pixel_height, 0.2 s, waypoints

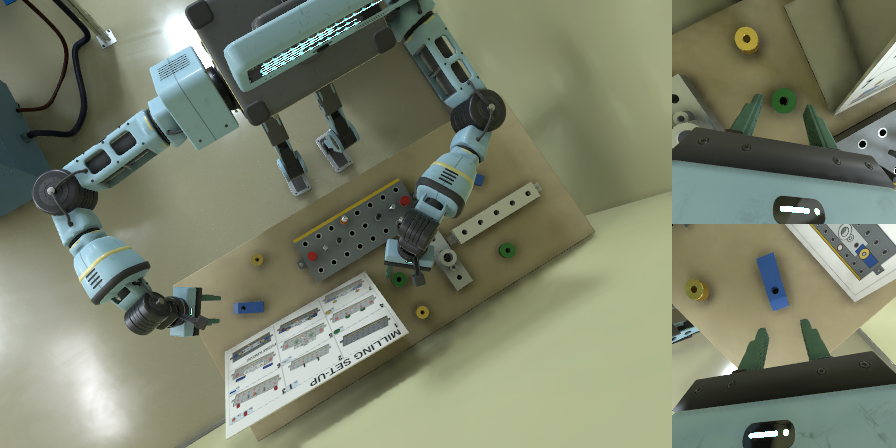R -325 1150 -62, 42 91 -1, -3 0 -100, 46. L 150 1150 26, -6 89 -45, -99 1 15, 58. Base. Camera 1199, -2 99 13, 100 2 0

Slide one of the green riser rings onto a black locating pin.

L399276035 B500500500
